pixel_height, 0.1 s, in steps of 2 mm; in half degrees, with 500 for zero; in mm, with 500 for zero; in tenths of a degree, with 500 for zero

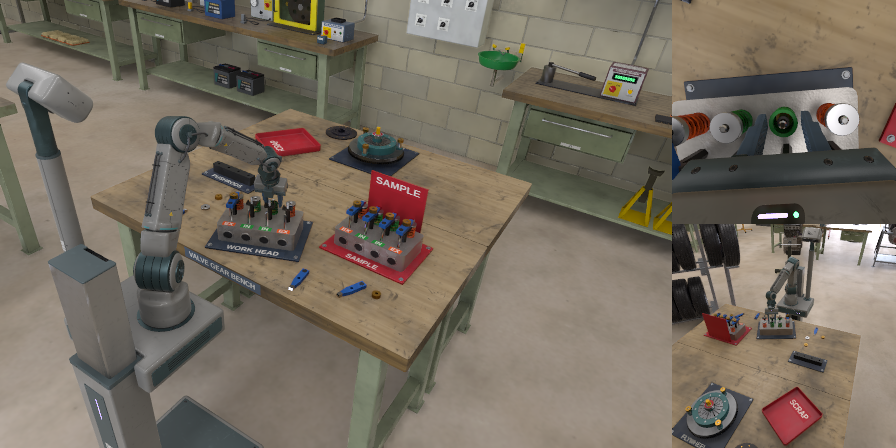R -170 964 1585, 5 95 32, 99 0 -15, 42. Base. Camera 2050, 3 55 83, 100 -6 0

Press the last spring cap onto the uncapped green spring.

R272196554496500501500
